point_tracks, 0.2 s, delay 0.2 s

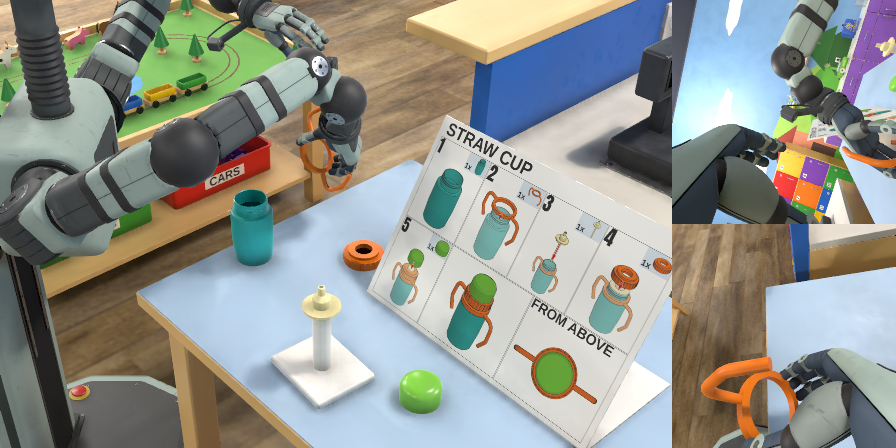R -27 -122 1512, -64 19 75, 75 37 55, 64, tips 13 2 105, 18 79 105, 3 78 105, -10 74 102. L -50 -279 1514, 68 72 14, -31 11 95, 81, tips 13 9 104, 18 -86 105, 3 -88 105, -11 -88 102. Base. Camera 902, 0 -82 -57
0: (366.5, 130.8, 1.423)
1: (299.4, 139.5, 1.489)
2: (337.5, 160.4, 1.535)
3: (0.013, 0.002, 0.105)
4: (0.018, 0.079, 0.105)
5: (0.003, 0.078, 0.105)
6: (-0.010, 0.074, 0.102)
10: (255.7, 1.6, 1.497)
11: (297.2, 64.1, 1.561)
12: (313.9, 47.1, 1.466)
13: (0.013, 0.009, 0.104)
14: (0.018, -0.086, 0.105)
15: (0.003, -0.088, 0.105)
16: (-0.011, -0.088, 0.102)
base: (0.000, 0.000, 0.000)

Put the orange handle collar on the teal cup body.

0: (346.0, 139.4, 1.395)
1: (283.4, 127.4, 1.464)
2: (310.0, 152.5, 1.505)
3: (0.013, 0.014, 0.105)
4: (0.017, 0.072, 0.106)
5: (0.003, 0.074, 0.105)
6: (-0.010, 0.073, 0.102)
10: (244.5, 15.0, 1.499)
11: (297.2, 72.8, 1.542)
12: (295.3, 56.0, 1.441)
13: (0.013, 0.009, 0.103)
14: (0.018, -0.087, 0.105)
15: (0.003, -0.087, 0.105)
